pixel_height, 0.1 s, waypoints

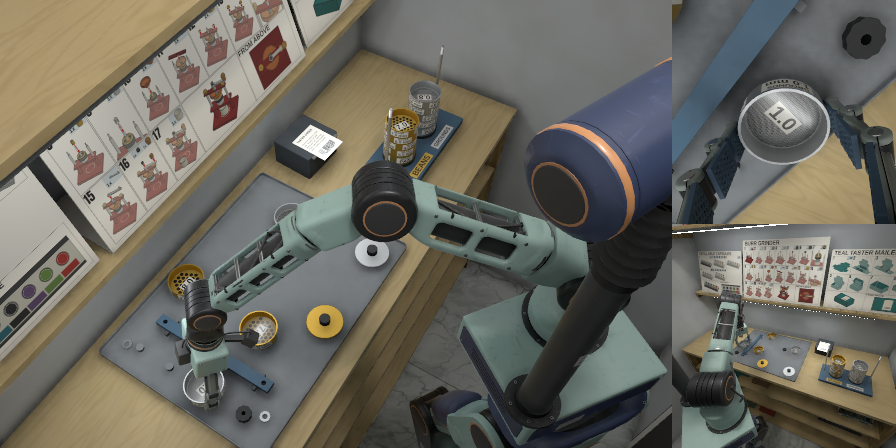R -261 1213 501, -16 98 -7, 40 0 -92, 79. Base. Camera 1252, 0 81 59, 100 0 0

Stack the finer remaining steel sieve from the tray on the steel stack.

R202362108501501500492 B500500500
